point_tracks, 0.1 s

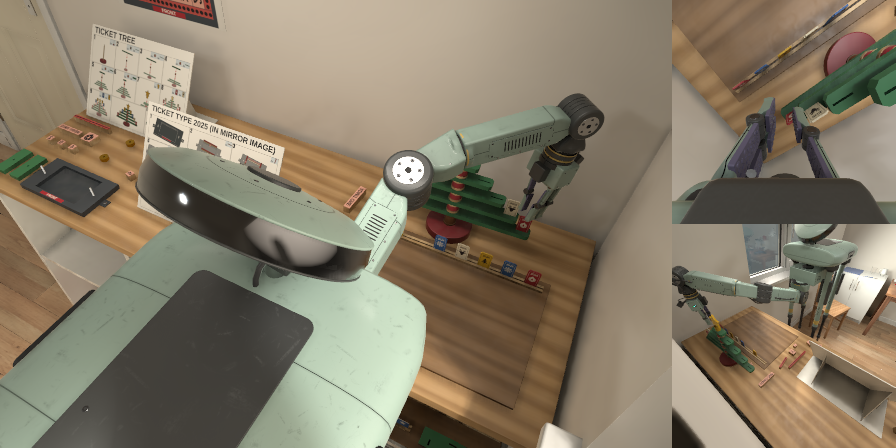R 449 -37 1140, -12 71 69, -47 -66 59, 22. Base. Camera 986, 0 -69 -73
0: (551.2, 166.0, 1.057)
1: (535.8, 212.9, 1.128)
2: (523.0, 201.4, 1.152)
base: (0.000, 0.000, 0.000)

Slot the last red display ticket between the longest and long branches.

0: (551.1, 169.8, 1.057)
1: (538.0, 216.6, 1.128)
2: (523.0, 206.2, 1.150)
